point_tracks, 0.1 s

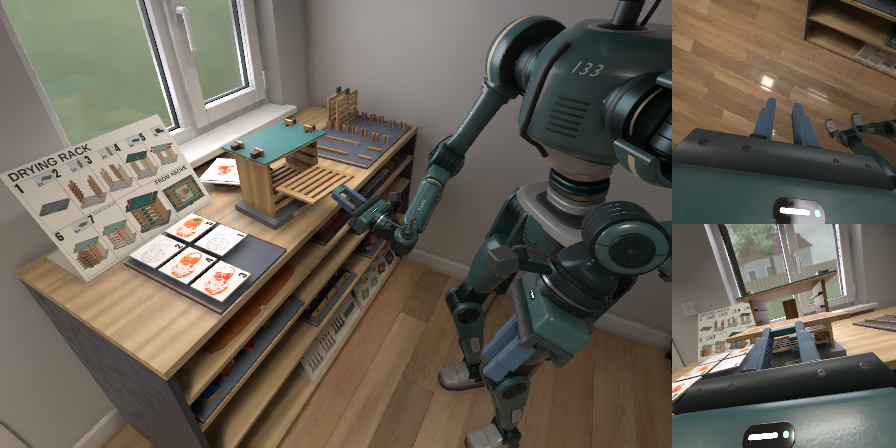R 13 -83 988, -76 -59 28, 60 -47 65, 31. L 203 174 472, -40 77 50, 31 -40 86, 24. Base. Camera 654, -2 -80 -60
0: (375.1, 218.5, 0.955)
1: (334.1, 196.1, 0.972)
2: (345.4, 188.2, 1.005)
10: (559.4, 296.1, 0.412)
11: (492.9, 347.7, 0.491)
12: (494.9, 372.2, 0.453)
base: (0.000, 0.000, 0.000)

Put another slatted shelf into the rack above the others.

0: (372.7, 222.1, 0.960)
1: (336.8, 195.8, 0.989)
2: (341.6, 192.7, 1.001)
10: (559.5, 295.8, 0.412)
11: (493.0, 347.5, 0.491)
12: (495.0, 371.9, 0.453)
